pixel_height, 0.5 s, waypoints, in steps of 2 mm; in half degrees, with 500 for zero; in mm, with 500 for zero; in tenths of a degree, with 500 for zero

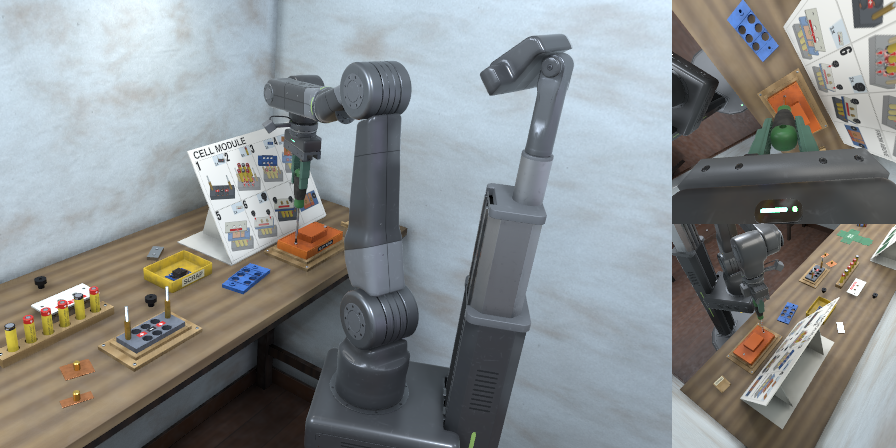R -45 554 1459, -1 100 -1, -49 0 87, 31. Base. Camera 1587, 3 41 91, 100 -8 0

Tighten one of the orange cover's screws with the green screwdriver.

R298181515500629499490 B500500500
